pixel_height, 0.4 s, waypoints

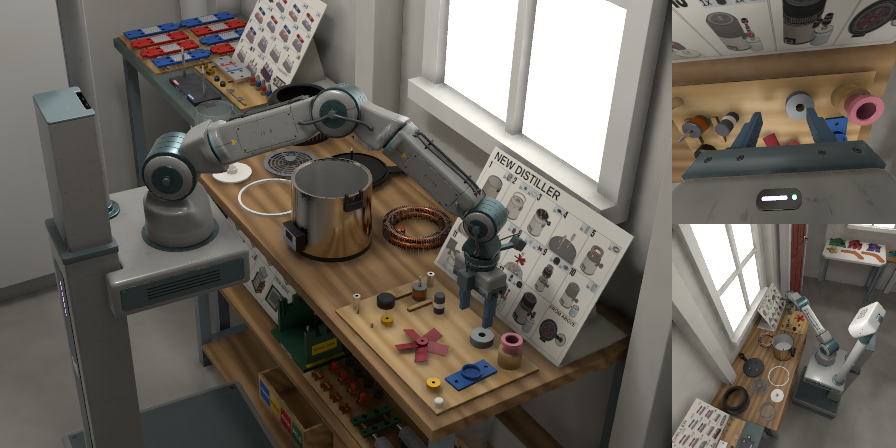R 290 1298 1667, 0 100 -1, 53 -1 -85, 64. Base. Camera 1363, 0 55 84, 100 0 0

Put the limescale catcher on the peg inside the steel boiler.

R480312075500537500500 B500500500
